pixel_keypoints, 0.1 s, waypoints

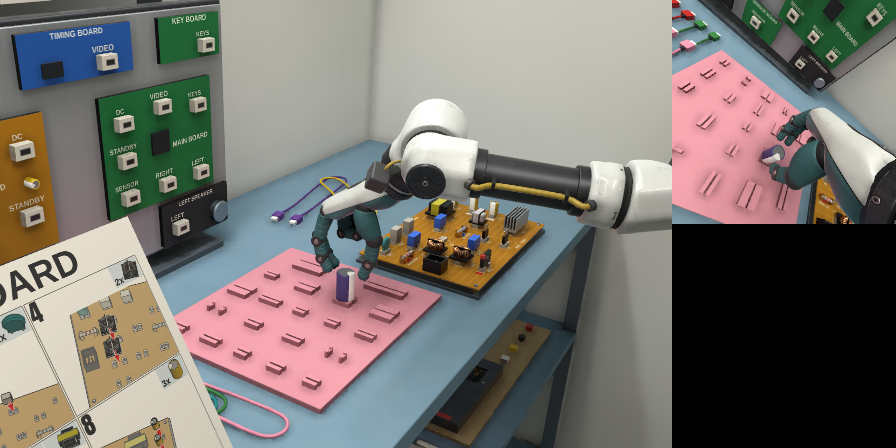R 15 56 943, -3 92 40, -84 -23 48, 36, tips 15 21 124, 24 72 125, 7 72 125, -10 41 66, -22 39 60. Base. Camera 489, 3 -92 -40

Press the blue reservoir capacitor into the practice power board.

R512452505526583507494567505t500500500i500500500m500500500r500500500l500500500 B500500500
